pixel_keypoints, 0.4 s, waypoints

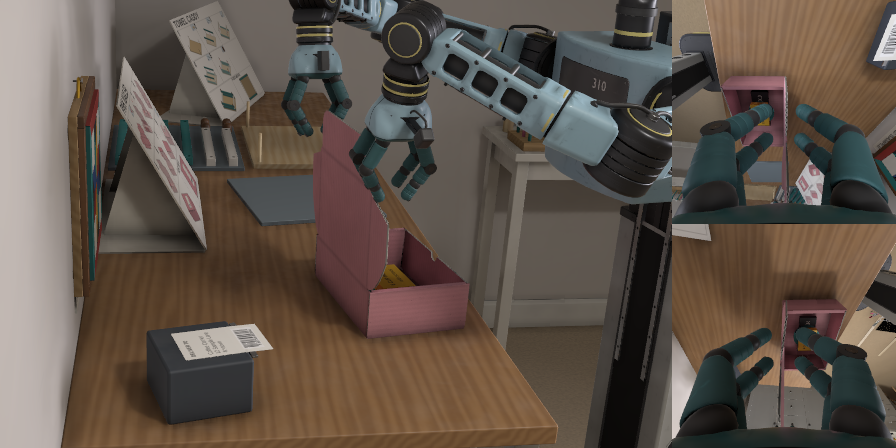R -32 -160 1647, 2 99 15, 94 -7 32, 24, tips 19 -20 131, 19 20 131, -19 20 131, -19 -20 131. L 72 -53 1367, -12 85 52, -94 7 -32, 24, tips 19 20 131, 19 -20 131, -19 -20 131, -19 20 131. Base. Camera 661, 6 -94 -34

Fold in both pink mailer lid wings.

R478280505470390507490389504t500505500i500494500m500494500r500505500 L562364512537481513561478511t500495500i500504500m500505500r500496500 B500500500
